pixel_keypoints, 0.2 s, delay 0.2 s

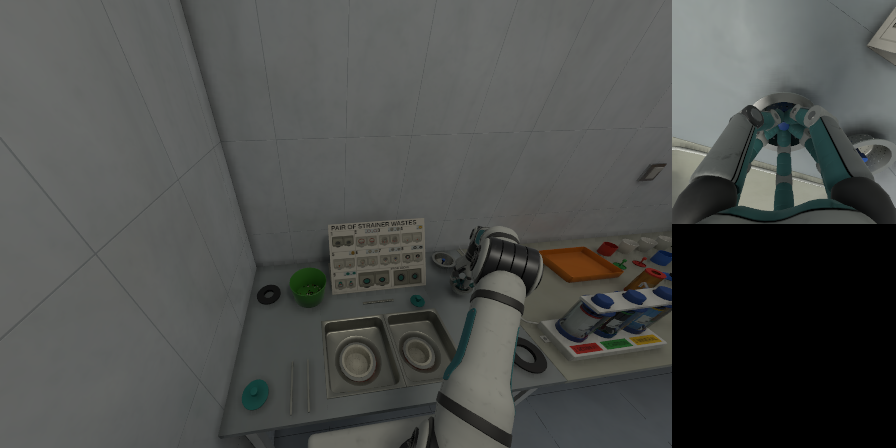R 526 254 941, 0 82 57, 36 -53 77, 10, tips 0 -12 147, 12 -4 146, 8 10 147, -8 11 147, -13 -4 146. Base. Camera 1649, 0 -82 -57

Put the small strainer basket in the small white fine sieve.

R634556496623589501624585491t500507496i492503495m493491494r506493495l509503494 B500500500
